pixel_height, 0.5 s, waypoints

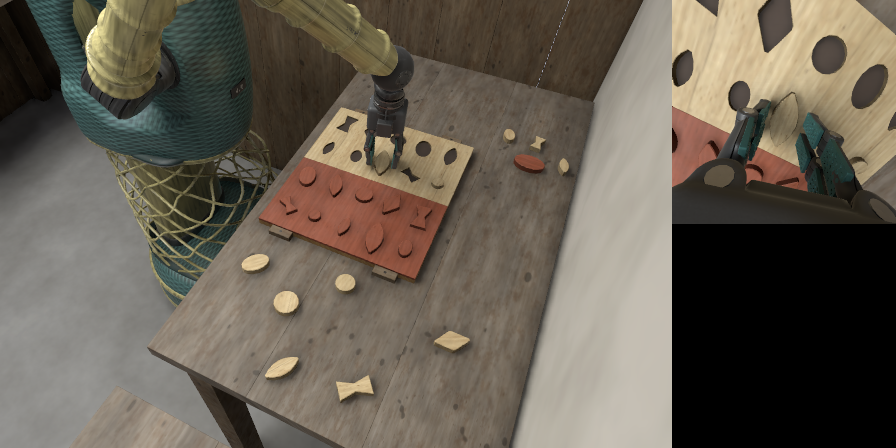R 111 803 849, 0 100 0, 98 0 -20, 46. Base. Camera 852, 0 78 62, 100 0 0

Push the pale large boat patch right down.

R382152053500501500460 B500500500
